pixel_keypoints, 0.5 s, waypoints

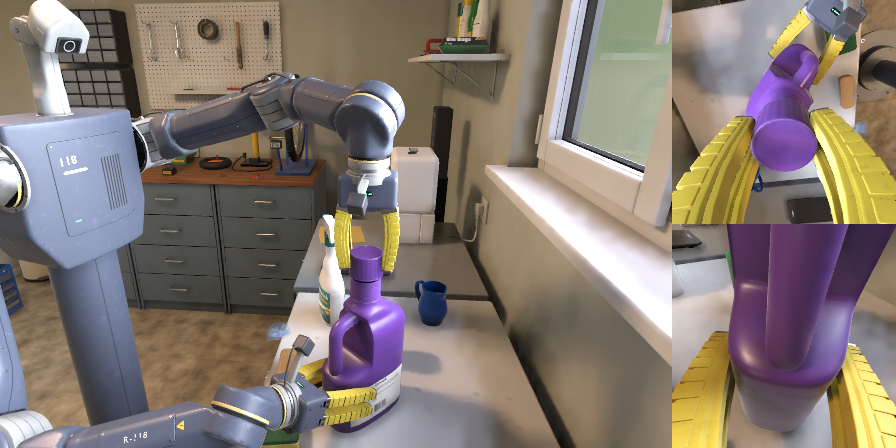R 22 294 767, 67 8 73, 70 25 -67, 84. L 51 65 702, 0 94 35, -99 -4 12, 49. Camera 620, 0 -93 -36

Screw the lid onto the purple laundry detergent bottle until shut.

R463759499493719496530758504 L531464510512562509547566511
